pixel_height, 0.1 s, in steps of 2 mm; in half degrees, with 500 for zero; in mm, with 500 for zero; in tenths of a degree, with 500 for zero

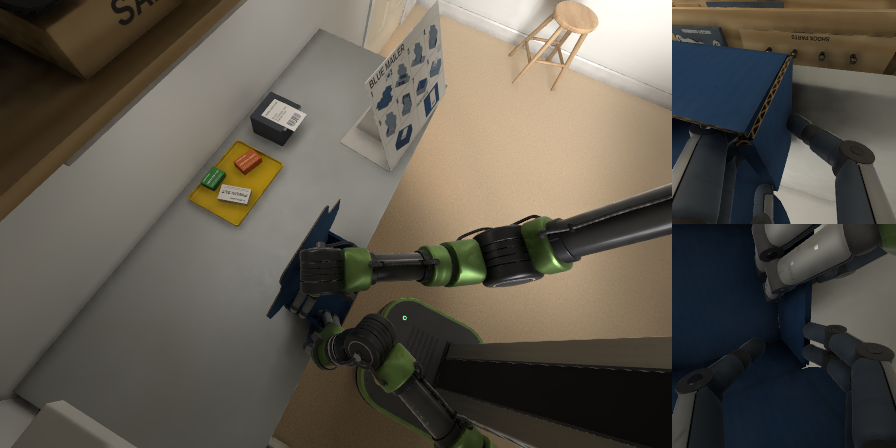R -5 742 109, -25 91 -33, -42 -41 -81, 35, tips 0 -27 146, 12 26 147, -12 25 146. L 21 792 59, -24 86 44, -57 24 -79, 5, tips 0 10 143, 12 -13 145, -12 -12 147. Base. Camera 1617, 8 92 38, 100 -9 0

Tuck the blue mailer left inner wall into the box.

R305299430498500502499t500500500i500499500m500500500 L315324412500500500495t500496499i500504498m500508496 B500500500
